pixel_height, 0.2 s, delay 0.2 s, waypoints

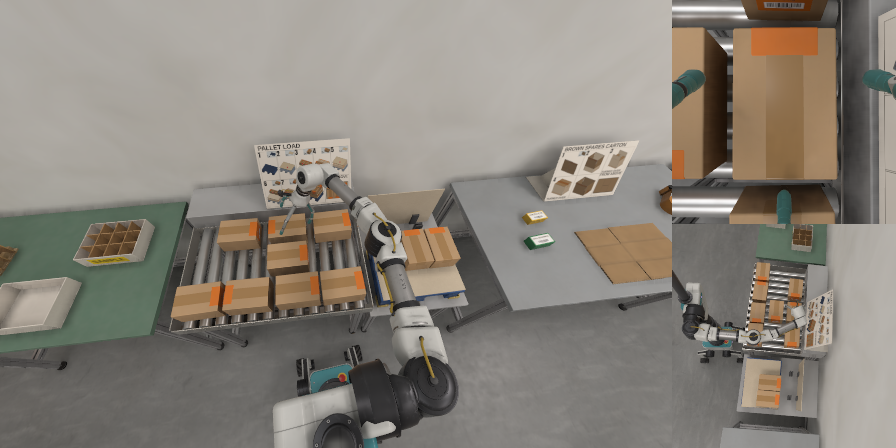R -208 928 622, -37 93 -5, 36 19 91, 157, tips 0 -85 200, 74 42 199, -74 43 200. Base. Head -12 57. Camera 1066, 0 84 54, 100 0 0

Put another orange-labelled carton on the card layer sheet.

R292226076500500500492t500504499i495497500m504497500 B500500500
